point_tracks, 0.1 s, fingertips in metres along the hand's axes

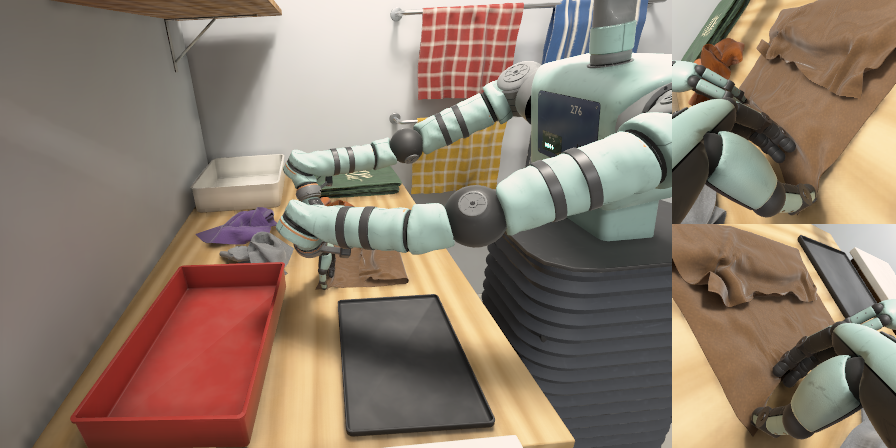R -30 45 1000, 5 90 43, 42 37 -83, 32, tips 13 17 105, 18 62 105, 3 62 105. L -20 118 842, 5 90 42, -20 42 -88, 33, tips 13 -17 104, 18 -62 105, 4 -62 105. Base. Camera 1258, -5 -90 -43
0: (320.4, 197.0, 0.948)
1: (319.6, 236.4, 1.021)
2: (327.5, 244.6, 0.978)
3 thumb: (0.013, 0.017, 0.105)
4 index: (0.018, 0.062, 0.105)
5 middle: (0.003, 0.062, 0.105)
10: (322.3, 227.7, 0.791)
11: (322.9, 284.4, 0.819)
12: (328.2, 271.1, 0.865)
13 thumb: (0.013, -0.017, 0.104)
14 index: (0.018, -0.062, 0.105)
15 middle: (0.004, -0.062, 0.105)
base: (0.000, 0.000, 0.000)

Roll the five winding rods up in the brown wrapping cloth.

0: (320.4, 198.3, 0.951)
1: (319.5, 237.2, 1.025)
2: (328.1, 246.2, 0.978)
3 thumb: (0.011, 0.012, 0.105)
4 index: (0.018, 0.061, 0.105)
5 middle: (0.003, 0.062, 0.106)
10: (322.0, 227.9, 0.792)
11: (322.6, 284.5, 0.819)
12: (327.9, 271.2, 0.866)
13 thumb: (0.013, -0.017, 0.105)
15 middle: (0.004, -0.061, 0.105)
